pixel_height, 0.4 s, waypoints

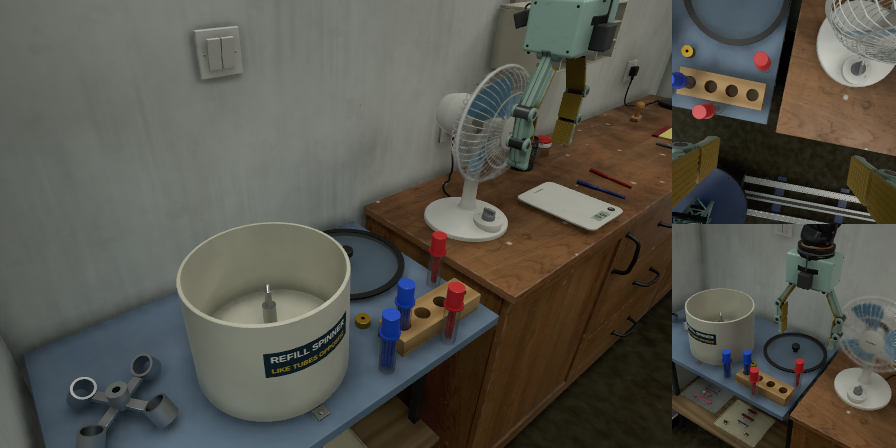R 358 304 750, 2 100 1, 75 -2 66, 139. Camera 658, 0 52 85, 100 0 0

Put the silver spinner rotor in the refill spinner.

R468168336498496502486
